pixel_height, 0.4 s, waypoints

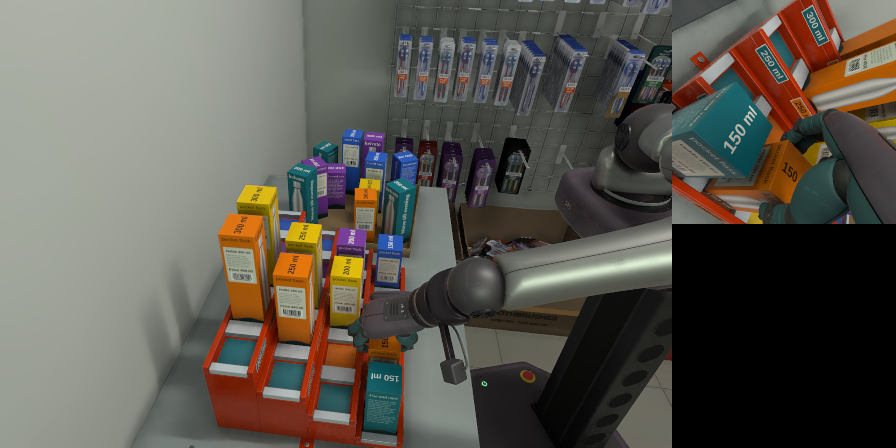R 85 608 496, 6 94 34, -99 2 12, 47, tips 15 14 125, 23 76 125, 6 76 125, -10 42 56, -22 41 52. Base. Camera 721, 1 59 81, 100 -1 0

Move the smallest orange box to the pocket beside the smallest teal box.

R382342109493500501486t501520497i499491498m500490498r500500500l501499501 B500500500
